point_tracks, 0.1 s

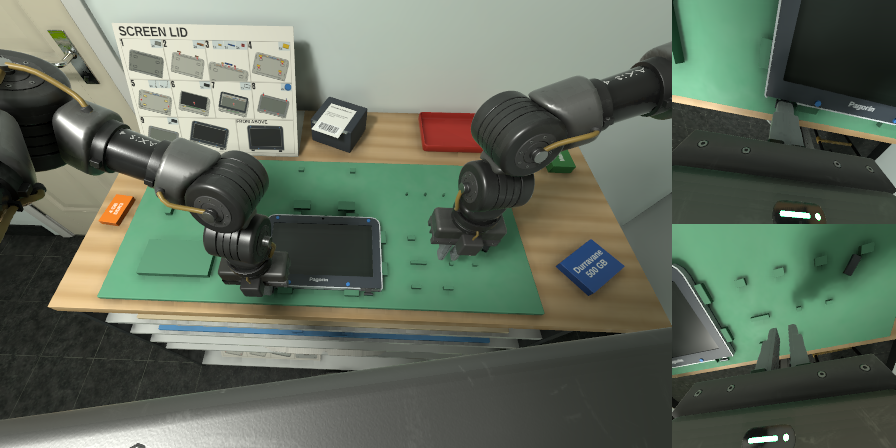R 218 57 612, 0 54 84, 100 4 -2, 14. L -137 127 621, 0 53 85, 100 3 -2, 0. Base. Head -7 58. Camera 630, 0 -53 -85
0: (469.7, 218.2, 0.510)
1: (438.3, 251.8, 0.612)
2: (456.0, 252.5, 0.611)
10: (251.9, 261.1, 0.520)
11: (270.5, 287.5, 0.621)
12: (260.5, 287.2, 0.622)
base: (0.000, 0.000, 0.000)
head: (-0.126, 1.007)

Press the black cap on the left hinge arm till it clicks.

0: (469.9, 218.3, 0.510)
1: (438.4, 251.9, 0.612)
2: (456.1, 252.5, 0.611)
10: (251.6, 260.9, 0.519)
11: (270.4, 287.4, 0.620)
12: (260.3, 287.1, 0.620)
head: (-0.123, 1.007)
